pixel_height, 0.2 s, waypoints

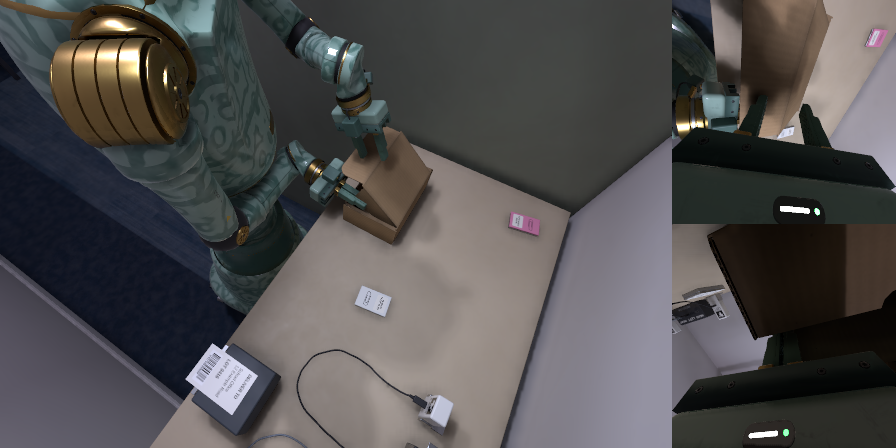R 68 669 436, 82 11 -56, 57 -7 82, 2. L 87 573 507, 35 91 -22, 78 -41 -48, 46. Base. Camera 765, 0 87 49, 100 -1 0

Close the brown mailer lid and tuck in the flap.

R362202095502501502498 L375160170503499504499 B500500500
